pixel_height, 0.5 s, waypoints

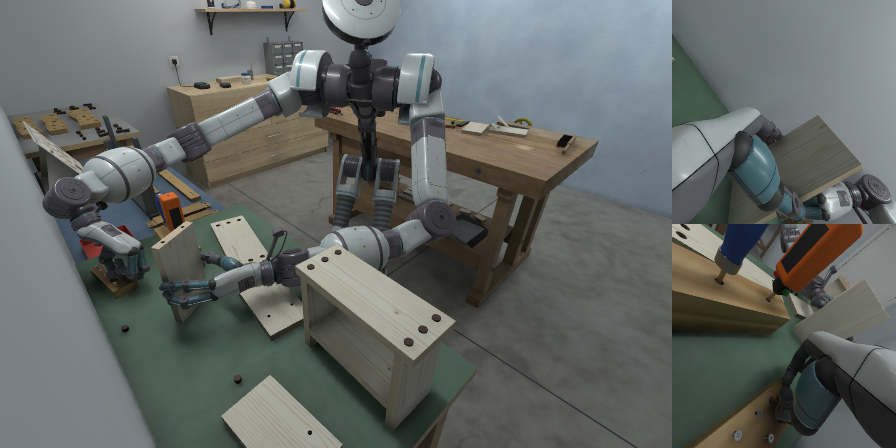R -558 618 698, -4 96 -27, 99 0 -17, 0, tips 24 45 133, 27 70 135, 9 54 85. L -349 527 629, -96 -2 29, 29 1 96, 106, tips 21 2 154, 29 -125 155, 5 -124 155. Base. Camera 646, 0 53 85, 100 0 0

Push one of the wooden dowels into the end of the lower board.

R126280028t500501499i500499500m500500500 L187270120500500500485t504456499i500524504m501517500 B500500500
